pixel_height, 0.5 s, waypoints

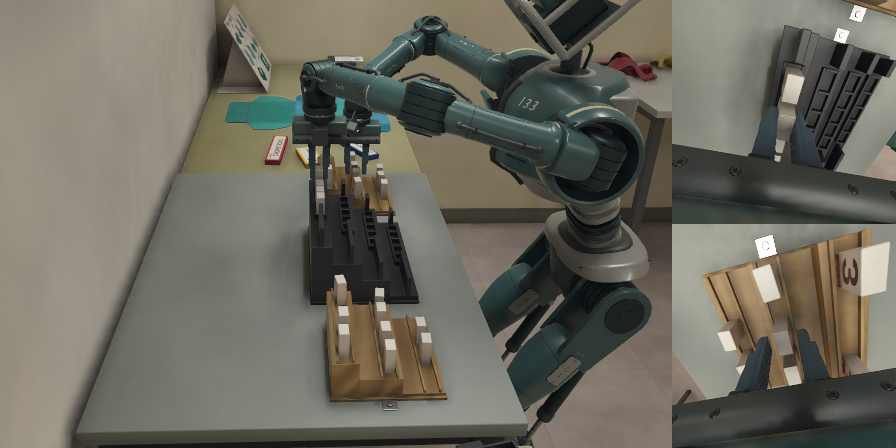R 61 668 1640, 0 100 0, -100 0 -4, 30. L -26 582 1400, 0 100 0, 100 0 5, 15. Base. Camera 758, 1 45 89, 100 -2 0

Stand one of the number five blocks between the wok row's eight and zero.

R355173075500500500500 L318180158501500500485 B500500500
